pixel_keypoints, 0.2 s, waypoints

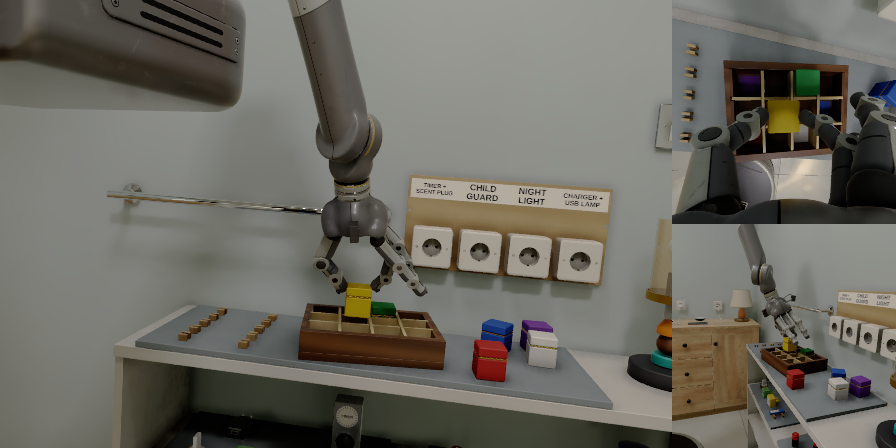R 41 104 958, 8 87 48, 100 -5 -7, 40, tips 0 -33 175, 30 94 176, 0 30 178, -30 108 171. Camera 323, 7 -99 -9

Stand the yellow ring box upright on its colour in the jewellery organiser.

R517500500508586500533585501t500513496i500500500m500479494r500499501
